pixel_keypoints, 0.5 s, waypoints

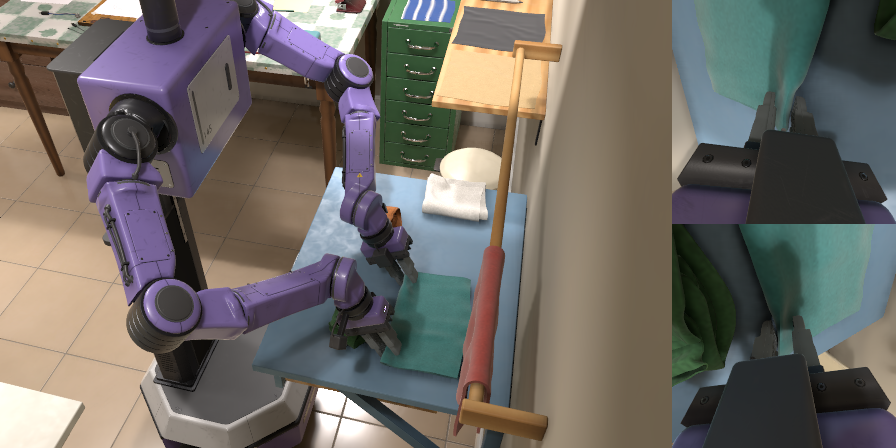R 104 243 1274, 50 70 51, 83 -21 -52, 22. L 154 114 1406, 50 71 50, -83 21 52, 21. Base. Camera 1865, -3 -72 -70

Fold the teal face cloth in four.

R522616491528676499551676501 L544511492550572499568571502 B500500500
